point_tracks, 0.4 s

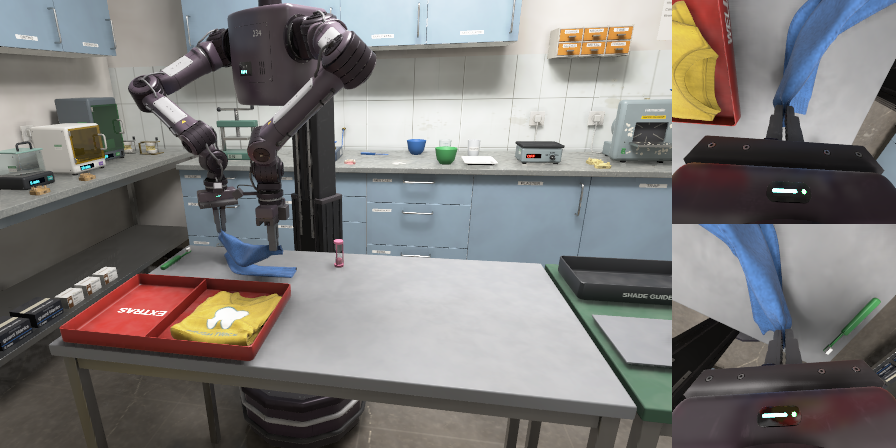R -353 12 1284, 2 95 31, -91 15 -38, 4. L -168 58 1133, 2 95 32, 18 -32 93, 4. Base. Camera 509, -2 -95 -32
0: (215.6, 188.8, 1.246)
1: (224.0, 226.3, 1.289)
2: (216.0, 227.5, 1.279)
10: (269.7, 201.5, 1.095)
11: (274.3, 242.6, 1.144)
12: (271.5, 245.9, 1.122)
base: (0.000, 0.000, 0.000)

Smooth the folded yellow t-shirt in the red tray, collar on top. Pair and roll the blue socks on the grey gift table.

0: (211.4, 190.6, 1.234)
1: (220.4, 228.3, 1.277)
2: (211.5, 229.7, 1.266)
10: (265.7, 204.0, 1.082)
11: (270.7, 245.4, 1.133)
12: (267.5, 248.9, 1.109)
